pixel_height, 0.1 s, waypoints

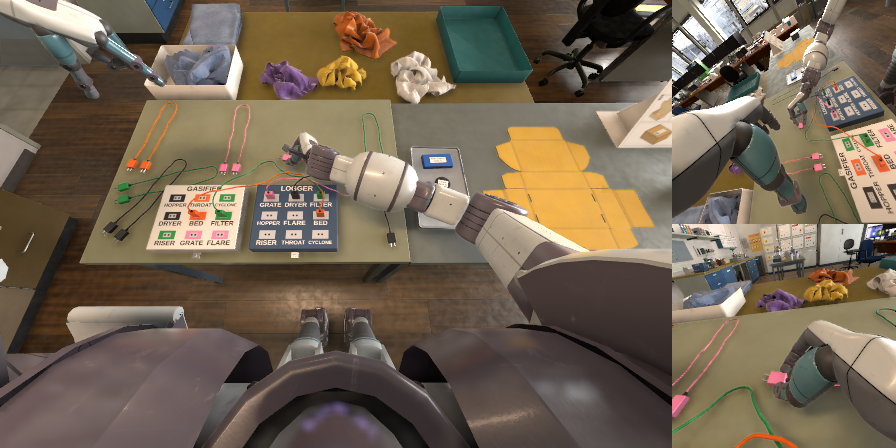R -165 678 530, -62 77 13, 22 2 98, 8, tips 22 38 153, 23 78 155, 9 54 81. L -468 349 468, 0 100 0, -97 0 -26, 85, tips 22 14 152, 22 -129 153, 8 -54 93. Base. Head 0 69. Camera 697, 0 93 36, 100 0 0

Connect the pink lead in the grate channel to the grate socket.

R289147061497484485492t501512497i502488497m500501498 L124083348500500500499t500500500i501500500m500501500 B500500500 E500498
